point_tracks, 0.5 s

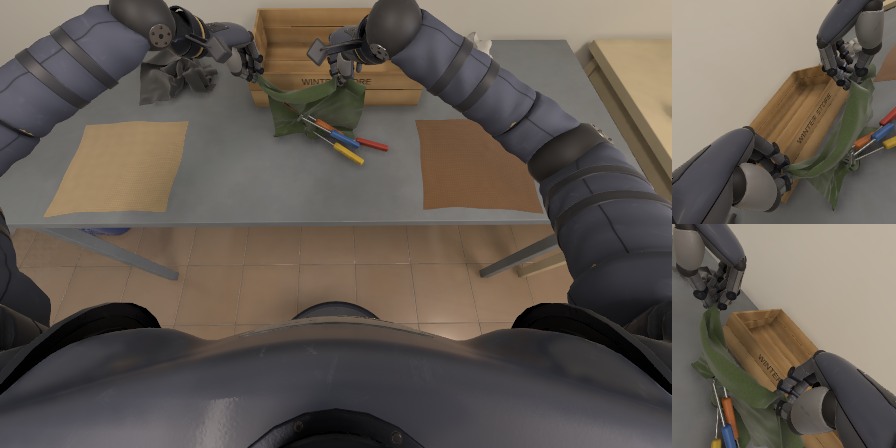R 10 -304 558, -7 24 97, -38 -91 20, 0, tips 16 46 122, 22 57 126, 4 55 124, -12 51 121, -28 53 110. L -178 -311 562, 10 26 96, -50 85 -18, 0, tips 16 -49 120, 21 -58 126, 4 -50 123, -12 -52 122, -28 -53 110. Base. Head 0 66. Camera 597, 0 -41 -91
0: (345.8, 24.8, 0.442)
1: (341.4, 83.4, 0.556)
2: (337.8, 75.9, 0.560)
3: (0.016, 0.046, 0.122)
4: (0.022, 0.057, 0.126)
5: (0.004, 0.055, 0.124)
6: (-0.012, 0.051, 0.121)
7: (-0.028, 0.053, 0.110)
10: (223.2, 21.4, 0.447)
11: (249.0, 80.8, 0.560)
12: (254.2, 73.8, 0.564)
13: (0.016, -0.049, 0.120)
14: (0.021, -0.058, 0.126)
15: (0.004, -0.050, 0.123)
16: (-0.012, -0.052, 0.122)
17: (-0.028, -0.053, 0.110)
base: (0.000, 0.000, 0.000)
head: (0.001, 1.150)

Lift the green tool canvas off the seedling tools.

0: (331.4, 46.9, 0.466)
1: (330.4, 99.6, 0.580)
2: (327.3, 92.3, 0.584)
3: (0.018, 0.061, 0.116)
4: (0.021, 0.044, 0.121)
5: (0.004, 0.052, 0.123)
10: (216.0, 46.3, 0.468)
11: (241.9, 99.3, 0.581)
12: (247.0, 92.5, 0.584)
13: (0.018, -0.062, 0.114)
14: (0.020, -0.044, 0.120)
15: (0.004, -0.049, 0.122)
